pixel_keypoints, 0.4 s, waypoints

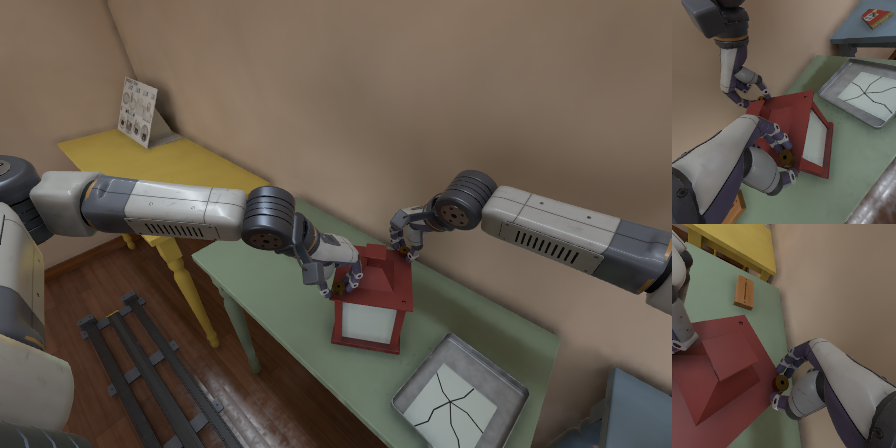R 152 58 636, 1 78 62, -34 -59 74, 28, tips 15 25 124, 24 68 125, 6 69 125, -10 41 62, -21 39 56. L 3 122 557, -1 78 62, -87 30 -39, 28, tips 15 -25 124, 24 -68 125, 6 -68 125, -10 -40 62, -22 -40 56. Base. Camera 1411, 0 -78 -62

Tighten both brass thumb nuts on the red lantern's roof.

R577471500578543513558531488t500500500i500500500m500500500r500499504l501500502 L503522501496607482506577519t501499499i500500500m500499500r500500503l500500503 B500500500
